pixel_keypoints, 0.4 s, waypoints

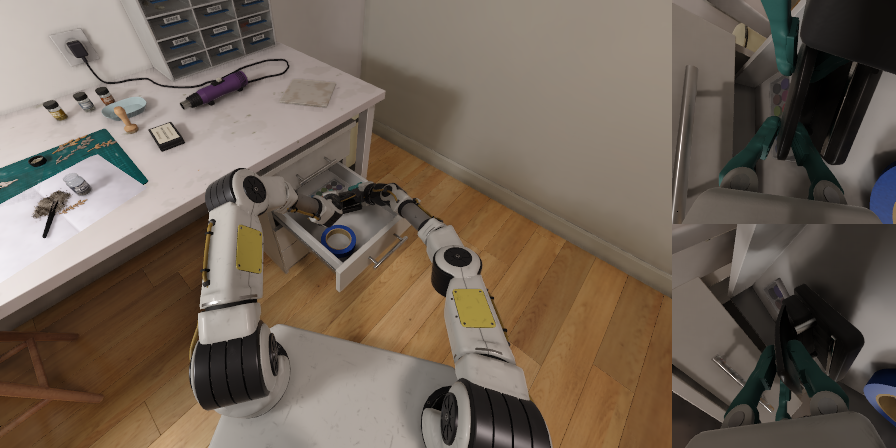R 60 -112 964, -57 -16 80, 19 93 32, 8. L -7 -95 955, 8 -33 94, 18 93 32, 8. Camera 795, 0 -60 -80

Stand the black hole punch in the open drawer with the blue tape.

R540465509516456510518464507 L495483507499471504498464508
